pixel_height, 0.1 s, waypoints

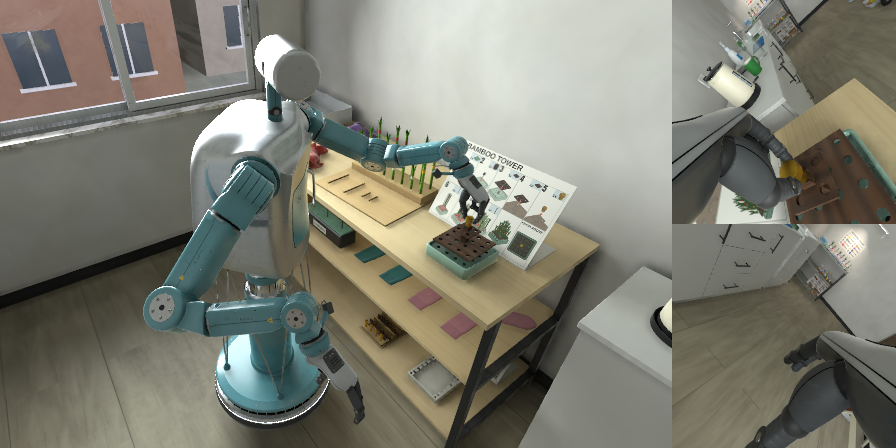R 26 821 523, -1 100 -1, 72 0 -69, 96, tips 15 -12 123, 21 106 124, 4 106 125. L 437 719 1076, 0 100 0, -75 0 66, 9, tips 12 -30 124, 17 -63 125, 7 -45 63. Base. Camera 879, 1 57 82, 100 -2 0

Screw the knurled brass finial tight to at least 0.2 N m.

R338396058501500499500t500500500i500500500 L469217162500499500491t516461480i505535481m500500500 B500500500
